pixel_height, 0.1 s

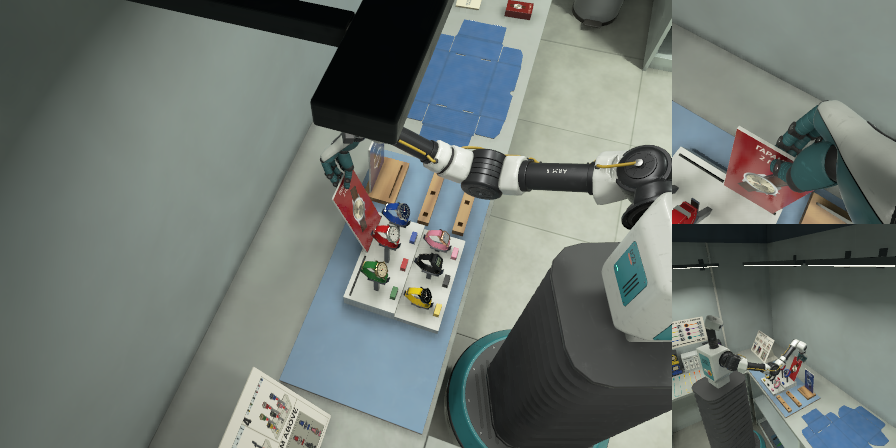R -60 1147 765, 18 87 -45, -93 30 20, 0, tips 16 39 124, 21 54 126, 4 53 124, -12 51 122, -27 50 109. Base. Camera 1397, -6 87 49, 100 7 0

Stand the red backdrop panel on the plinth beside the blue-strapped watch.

R343183251501501503499t499515494i499490496m500497499r500498499l500501501 B500500500
